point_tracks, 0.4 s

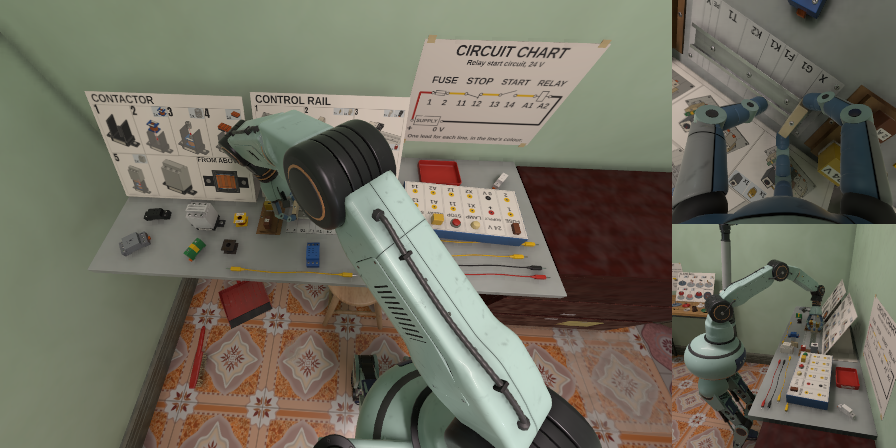R -111 -50 756, 37 49 79, -93 14 34, 49, tips 0 -30 146, 30 15 147, -30 15 146. Base. Camera 673, 0 -51 -86
0: (275.0, 180.4, 0.661)
1: (307.9, 204.0, 0.744)
2: (287.3, 207.8, 0.768)
3: (0.000, -0.030, 0.146)
4: (0.030, 0.015, 0.147)
5: (-0.030, 0.015, 0.146)
base: (0.000, 0.000, 0.000)

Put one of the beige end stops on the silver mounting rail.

0: (274.7, 181.6, 0.663)
1: (305.3, 205.4, 0.748)
2: (289.2, 208.3, 0.767)
4: (0.025, 0.014, 0.146)
5: (-0.025, 0.014, 0.146)
